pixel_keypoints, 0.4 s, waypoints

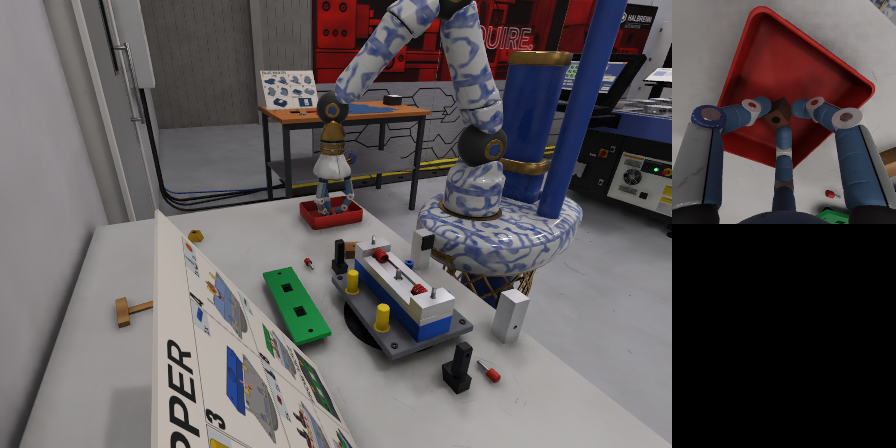R -11 -39 918, -2 90 44, 41 40 -82, 26, tips 0 -23 146, 15 9 146, -20 12 146. Base. Camera 394, 2 -90 -44

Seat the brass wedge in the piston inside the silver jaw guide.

R495407498490469502499480494t500500500i505503501m501499500 B501500500
